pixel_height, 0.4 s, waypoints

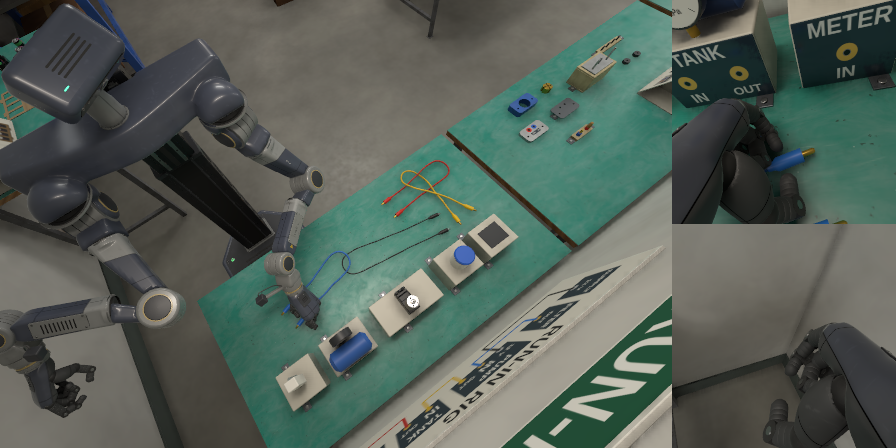R -700 774 -96, 37 93 -6, -16 0 -99, 15, tips 17 26 107, 17 68 108, 6 43 75, -10 41 66, -21 39 60. L -222 1008 79, -23 93 -29, -79 0 61, 13, tips 18 -27 106, 17 -68 107, 6 -43 74, -10 -40 66, -21 -39 60. Base. Camera 1004, -10 92 38, 99 11 0

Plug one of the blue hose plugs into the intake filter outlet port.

R090388230500500500499t500500500i499500500m500500500r500500500l500500500 L302320000500500500501t499501500i500501500m500500500r500500500l501500500 B500500500
